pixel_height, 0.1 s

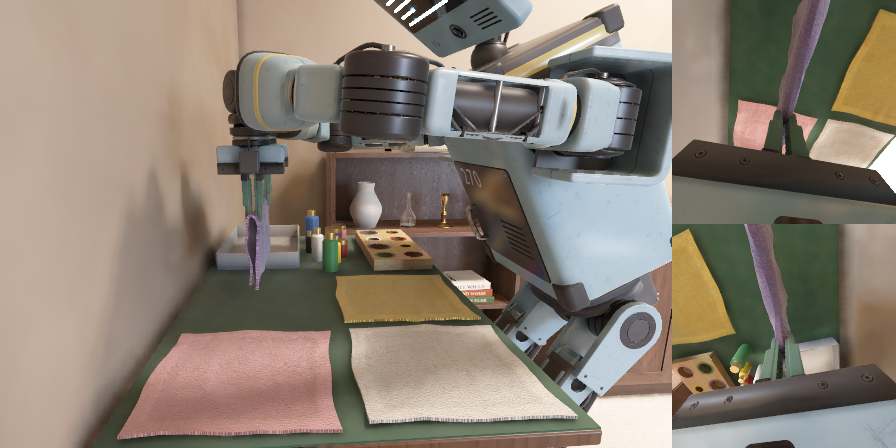R -158 140 916, 0 100 0, -100 0 -9, 6. L -146 139 741, 0 100 0, 100 0 9, 6. Base. Camera 338, 0 21 98, 100 0 0

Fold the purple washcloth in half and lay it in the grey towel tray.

R263199198500500500501 L253213199500500500501 B500492500
